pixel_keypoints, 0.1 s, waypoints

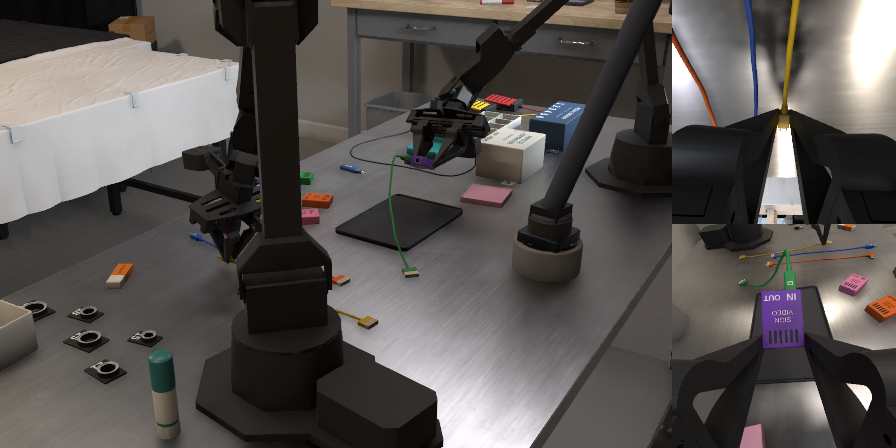R 160 -109 1393, -44 79 -43, -81 -14 57, 34. L -163 44 1205, -23 79 57, -66 30 -69, 10. Camera 535, -1 -92 -39

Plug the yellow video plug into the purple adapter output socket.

R612329500595402499574400496 L397414477388519483399512477
